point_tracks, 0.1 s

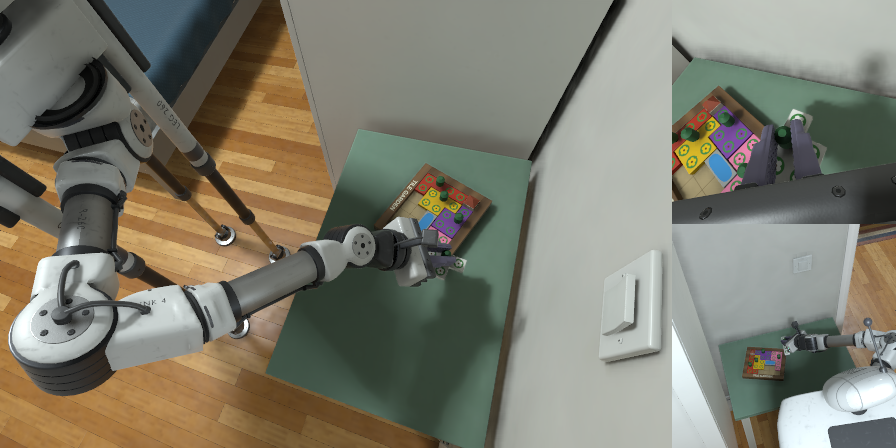R 204 57 722, 83 10 56, 20 87 -45, 16. Camera 1577, -13 -42 -90
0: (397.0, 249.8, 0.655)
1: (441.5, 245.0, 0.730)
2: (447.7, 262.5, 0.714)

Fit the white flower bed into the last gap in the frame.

0: (395.9, 247.2, 0.657)
1: (436.7, 239.1, 0.737)
2: (442.0, 248.1, 0.728)
